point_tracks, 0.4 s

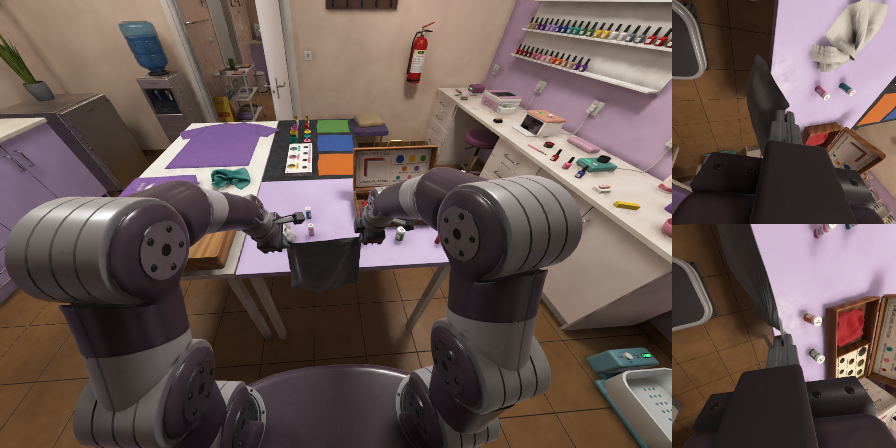R 87 42 685, -9 40 91, -7 -91 40, 2. L -155 59 671, 15 37 92, -7 -92 39, 2. Base. Camera 1520, 0 -71 -71
0: (373.1, 220.5, 0.575)
1: (363.8, 240.1, 0.680)
2: (362.9, 233.4, 0.689)
10: (265.9, 228.8, 0.561)
11: (283.3, 239.4, 0.675)
12: (283.1, 246.4, 0.666)
base: (0.000, 0.000, 0.000)

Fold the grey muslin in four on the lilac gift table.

0: (371.4, 212.7, 0.600)
1: (362.4, 230.9, 0.707)
2: (361.8, 225.0, 0.715)
10: (268.1, 219.5, 0.586)
11: (284.3, 230.5, 0.701)
12: (284.1, 237.0, 0.693)
